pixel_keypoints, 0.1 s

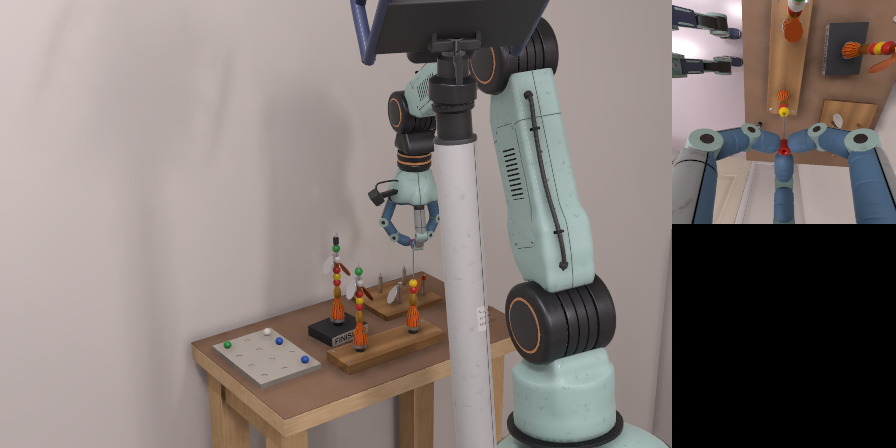R 139 39 1945, 2 93 36, -16 -36 92, 9, tips 0 -13 132, 11 6 132, -11 6 132. Base. Camera 937, -2 -93 -36

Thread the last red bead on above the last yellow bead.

R577441501577538503575532499t500503498i495498497m503498498
